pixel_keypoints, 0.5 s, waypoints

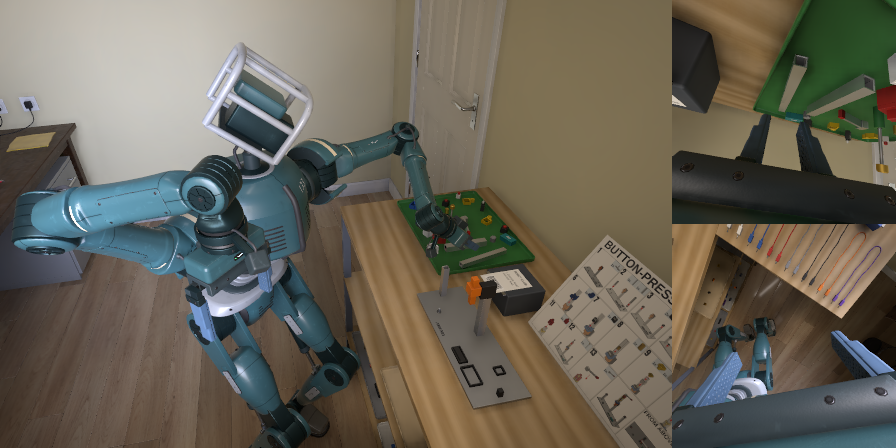R -147 124 687, 4 83 56, -57 48 -67, 110. L 404 57 1367, 71 36 60, -39 -50 77, 33. Base. Camera 916, -4 -83 -56

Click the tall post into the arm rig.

R389526500 L609522515626535515636549515 B500500500
